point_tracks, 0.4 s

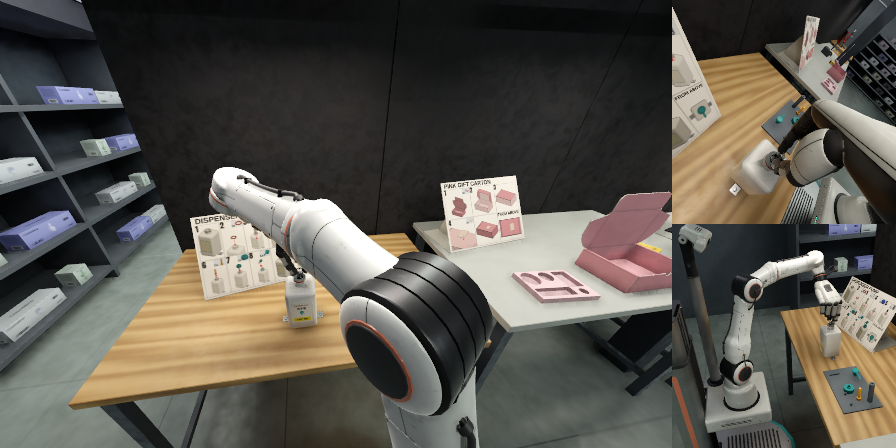R -105 129 650, -4 88 48, 92 -15 35, 3, tips 22 49 176, 22 82 178, 10 64 89, -14 60 80, -31 59 73. Base. Camera 1374, 0 -88 -48
0: (297.3, 232.1, 0.593)
1: (295.0, 268.4, 0.646)
2: (302.8, 266.7, 0.654)
3: (0.022, 0.049, 0.176)
4: (0.022, 0.082, 0.178)
5: (0.010, 0.064, 0.089)
6: (-0.014, 0.060, 0.080)
7: (-0.031, 0.059, 0.073)
base: (0.000, 0.000, 0.000)

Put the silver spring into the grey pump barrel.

0: (294.6, 233.7, 0.593)
1: (294.8, 269.6, 0.649)
2: (301.5, 267.9, 0.655)
3: (0.022, 0.062, 0.172)
4: (0.024, 0.069, 0.174)
5: (0.009, 0.064, 0.089)
7: (-0.030, 0.059, 0.072)
